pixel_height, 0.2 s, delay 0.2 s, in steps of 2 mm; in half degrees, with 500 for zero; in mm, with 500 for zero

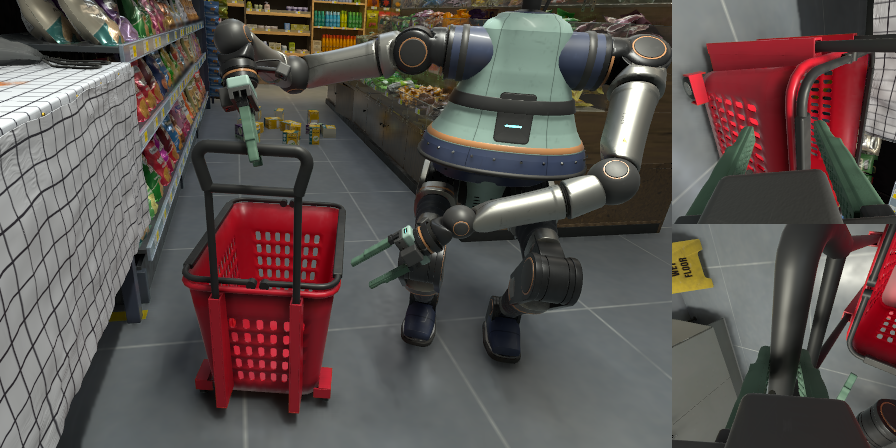R -133 237 793, 24 84 -49, 4 50 87, 24. L 90 503 858, -77 63 13, -63 -78 0, 58. Camera 895, 2 41 91, 100 -5 0

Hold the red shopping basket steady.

R255154331500500500477
